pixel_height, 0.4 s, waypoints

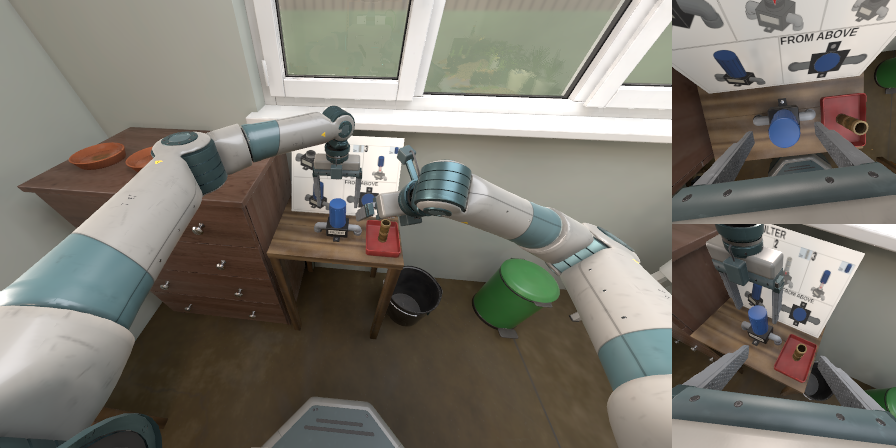R 128 401 445, -13 76 63, 98 0 20, 128. L 5 478 583, 1 100 2, 100 -1 -8, 111. Camera 620, 0 71 71, 100 0 0

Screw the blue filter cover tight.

R383212219500500500501 L333196190523477485508
